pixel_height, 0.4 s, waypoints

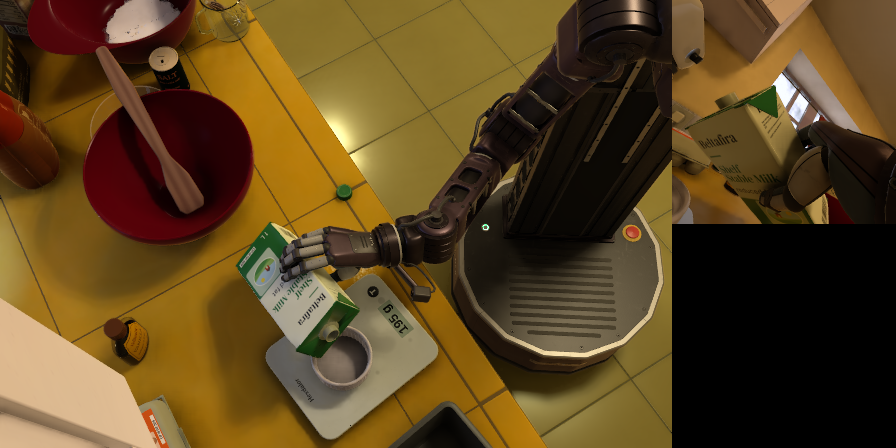R -97 985 338, -82 49 -29, -51 -86 0, 52, tips 14 9 105, 17 73 106, 3 73 106, -11 73 102, -23 74 92. Camera 1105, -5 92 39, 100 5 0

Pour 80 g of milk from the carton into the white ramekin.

R300277114508498511485t501533492i500486499m501493499r500497500l500498500
